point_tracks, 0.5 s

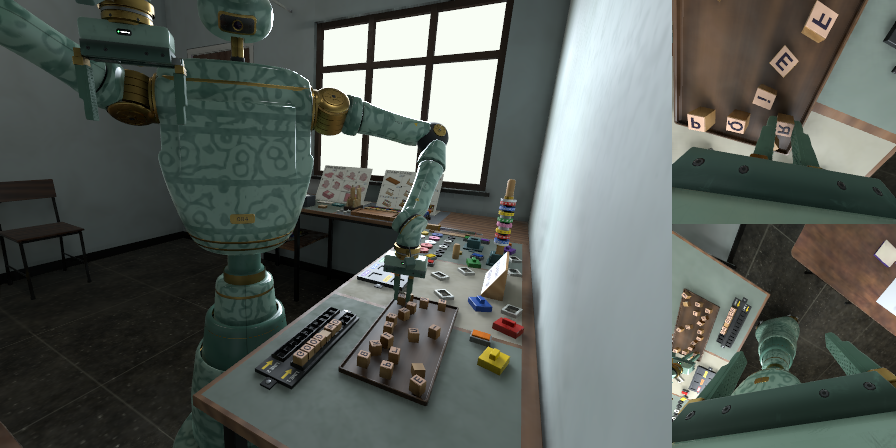R -304 -168 491, -4 97 25, -96 3 -27, 110. L 186 202 898, -4 96 26, -94 -13 33, 21. Base. Camera 437, 4 -97 -24
0: (127.6, 25.9, 0.461)
1: (183.2, 116.2, 0.508)
2: (87.3, 110.8, 0.473)
10: (405.4, 254.9, 0.867)
11: (394.0, 293.6, 0.905)
12: (408.7, 296.6, 0.892)
base: (0.000, 0.000, 0.000)

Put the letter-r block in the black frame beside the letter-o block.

0: (127.5, 25.9, 0.461)
1: (183.1, 116.1, 0.508)
2: (87.2, 110.7, 0.473)
10: (401.2, 238.6, 0.842)
11: (392.2, 278.8, 0.883)
12: (402.8, 282.4, 0.863)
